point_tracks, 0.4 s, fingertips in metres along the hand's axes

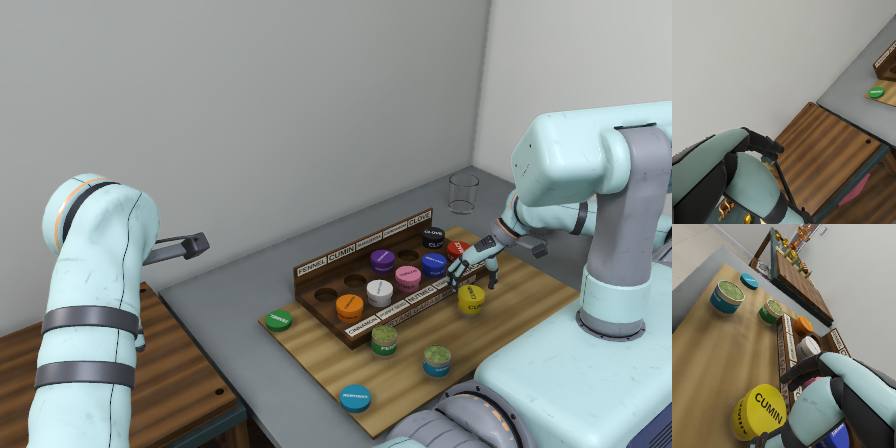R 283 128 1187, 2 85 52, -100 5 -5, 63, tips 13 1 104, 18 77 105, 3 77 105. L -241 107 650, 2 85 52, 60 41 -69, 81, tips 13 10 103, 18 -89 104, 3 -90 105. Base. Camera 810, -2 -85 -52
0: (478.7, 236.1, 1.124)
1: (491.8, 283.7, 1.189)
2: (452.1, 285.9, 1.185)
3 thumb: (0.013, 0.001, 0.104)
4 index: (0.018, 0.077, 0.105)
5 middle: (0.003, 0.077, 0.105)
10: (97.5, 227.7, 0.588)
11: (137.9, 342.3, 0.616)
12: (107.7, 295.6, 0.685)
13 thumb: (0.013, 0.010, 0.103)
14 index: (0.018, -0.089, 0.104)
15 middle: (0.003, -0.090, 0.105)
base: (0.000, 0.000, 0.000)

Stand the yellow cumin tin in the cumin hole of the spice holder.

0: (478.1, 242.1, 1.131)
1: (488.9, 289.3, 1.196)
2: (454.1, 291.3, 1.192)
3 thumb: (0.013, 0.006, 0.104)
4 index: (0.018, 0.072, 0.105)
5 middle: (0.003, 0.072, 0.105)
10: (97.8, 227.8, 0.587)
11: (138.1, 342.4, 0.615)
12: (107.9, 295.6, 0.685)
